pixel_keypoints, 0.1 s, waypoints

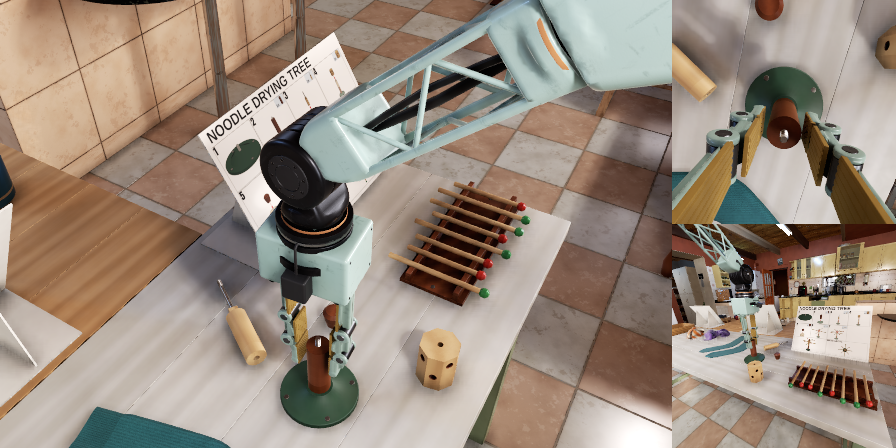R -25 179 916, 0 74 67, 91 28 -31, 45. Camera 856, 0 -74 -67

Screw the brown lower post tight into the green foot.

R480602500459680495503692505
